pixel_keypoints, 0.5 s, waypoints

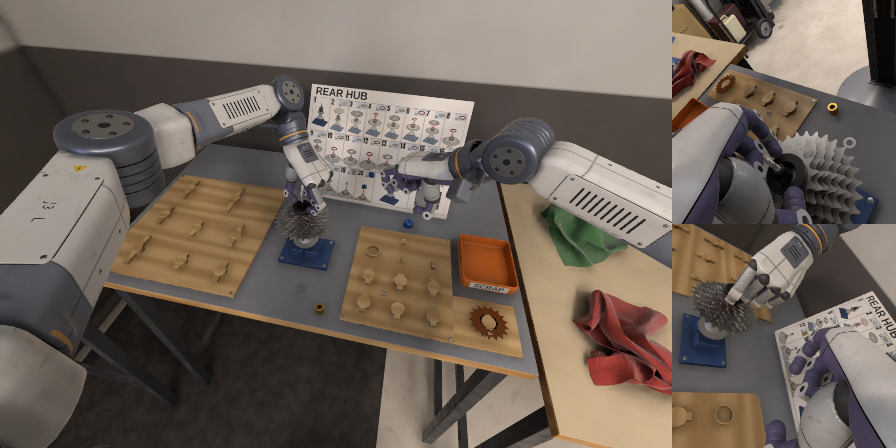R 127 -39 593, -15 59 80, -72 -62 32, 30, tips 16 16 107, 16 79 108, 6 44 75, -10 40 66, -21 39 60. L -69 -33 663, -12 78 61, -71 -50 50, 20, tips 20 -22 108, 17 -69 108, 6 -45 63, -10 -43 56, -22 -41 51. Base. Head 13 45. Camera 590, 0 -70 -71

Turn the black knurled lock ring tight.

R588397501574479503556457499t500500500i500500500m500500500r500500500l500500500 L470399502460467506475484498t497507500i499491500m500501503r500501502l501501501 B500500500
